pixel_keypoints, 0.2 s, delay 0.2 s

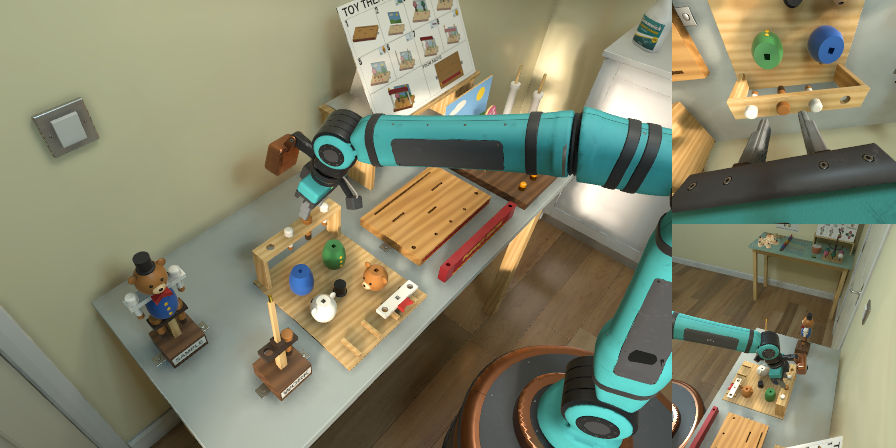R -53 -37 1022, -28 50 82, -59 59 -56, 40. Camera 875, 0 -69 -73

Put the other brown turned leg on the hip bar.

R487433518481469516464492517
